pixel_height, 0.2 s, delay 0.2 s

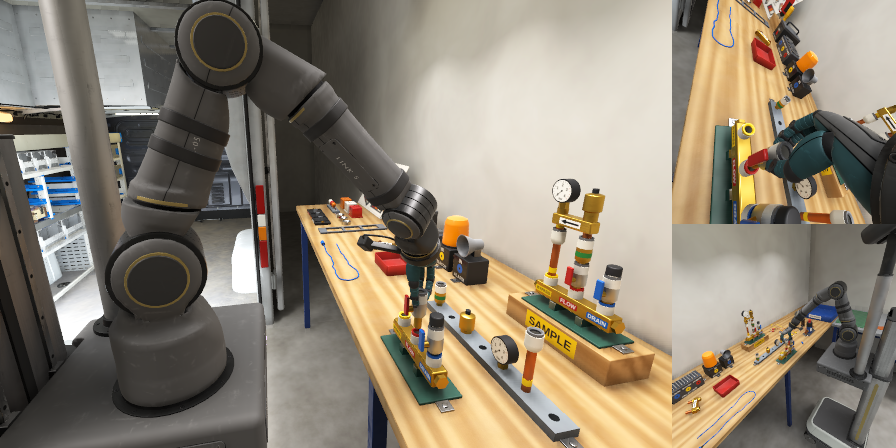R 153 302 576, 1 100 0, 54 -1 84, 18, tips 14 23 104, 20 54 105, 5 54 105. Base. Camera 447, 0 27 96, 100 1 0

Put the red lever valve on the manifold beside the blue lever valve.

R418308121499498500485t503529488i498487495m500485493 B500500500
